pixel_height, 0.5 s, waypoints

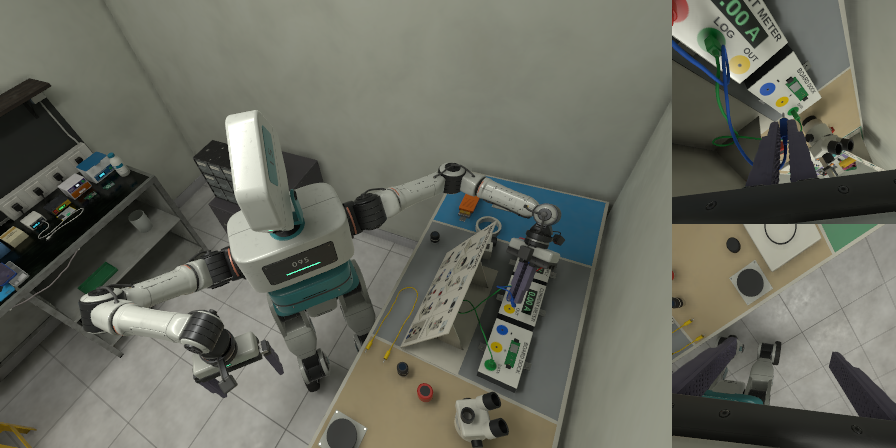R -355 851 298, 0 100 0, -95 0 -32, 128. L 348 1060 561, -38 72 -58, 55 -32 -77, 11. Base. Camera 1229, -13 74 65, 98 18 0

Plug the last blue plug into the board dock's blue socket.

R250379378500500500500 L507319101534528514489 B500500500
